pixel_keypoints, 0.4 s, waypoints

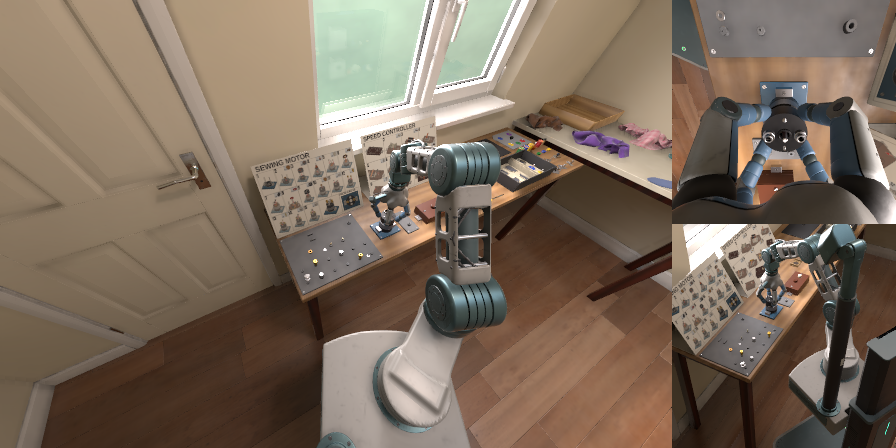R 212 -31 904, 0 64 77, 31 -73 61, 53, tips 0 -36 157, 37 0 157, 0 36 157, -35 0 157. Base. Head -1 50. Camera 1496, 0 -64 -77

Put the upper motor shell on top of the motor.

R557456507550497512552481501t500515495i477501491m501477491r524501490 B500500500
